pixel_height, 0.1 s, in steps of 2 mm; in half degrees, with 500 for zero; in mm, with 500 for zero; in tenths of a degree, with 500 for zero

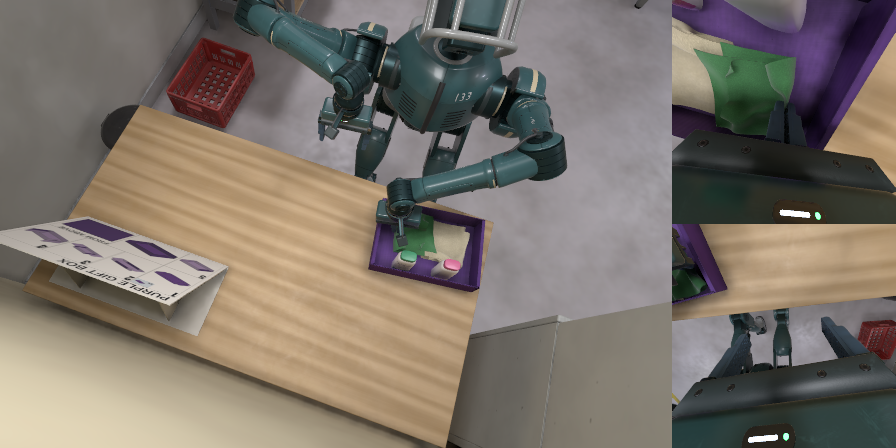R 66 869 549, 0 100 -5, -98 1 22, 99. L 226 1029 371, 15 99 -3, -97 15 21, 3. Base. Camera 1883, 5 94 35, 100 -5 0

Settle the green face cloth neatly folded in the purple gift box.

R342139507 L395228427500500503497 B500500500
